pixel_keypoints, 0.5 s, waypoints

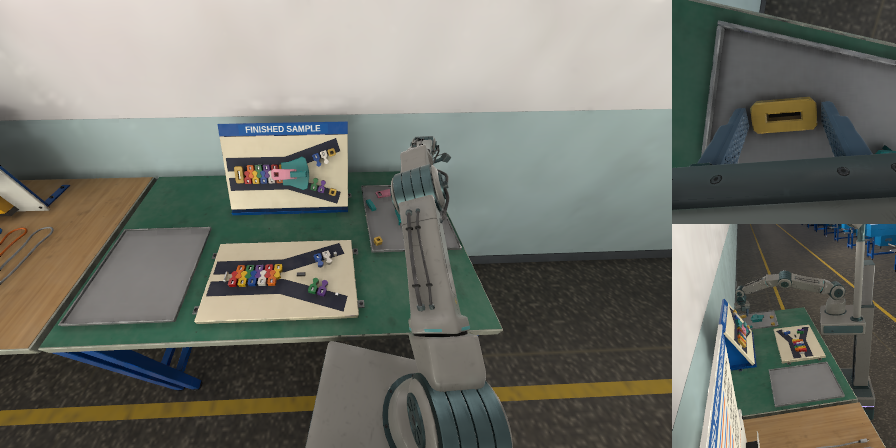R 338 -119 966, 25 57 78, 33 71 -62, 67. Base. Head 12 49. Camera 669, 0 -66 -75

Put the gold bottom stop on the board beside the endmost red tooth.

R585417493580444487589459500 B500500500
